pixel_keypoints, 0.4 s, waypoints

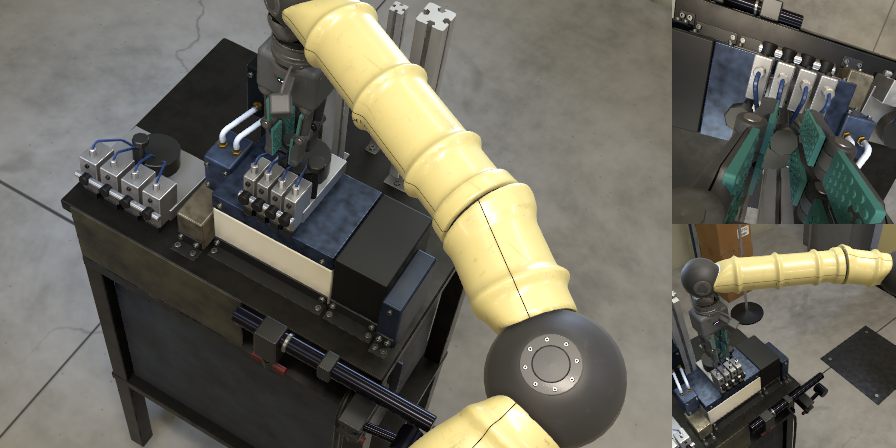R -55 -106 1193, -9 61 79, -85 -45 25, 21. Camera 1140, 6 -59 -81

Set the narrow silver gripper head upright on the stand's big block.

R462257507461373505446363501
